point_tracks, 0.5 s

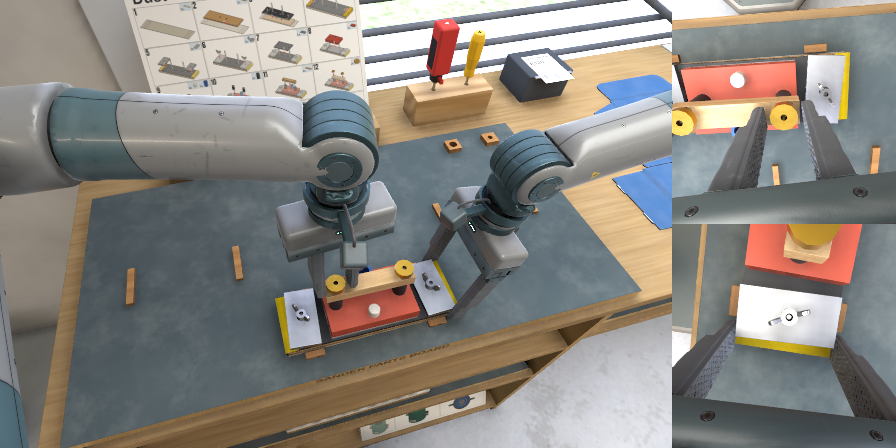R 179 100 674, -20 65 74, -27 -76 59, 94. L -1 82 575, -1 61 79, -94 26 -21, 37. Base. Camera 632, 0 -61 -79
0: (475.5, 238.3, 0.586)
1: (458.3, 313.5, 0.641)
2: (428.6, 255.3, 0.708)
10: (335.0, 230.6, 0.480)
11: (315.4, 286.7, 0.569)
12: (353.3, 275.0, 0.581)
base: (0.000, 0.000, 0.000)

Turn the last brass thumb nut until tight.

0: (475.4, 238.3, 0.586)
1: (456.5, 309.9, 0.645)
2: (430.0, 258.0, 0.704)
10: (334.4, 230.6, 0.480)
11: (328.0, 290.7, 0.566)
12: (340.1, 271.8, 0.584)
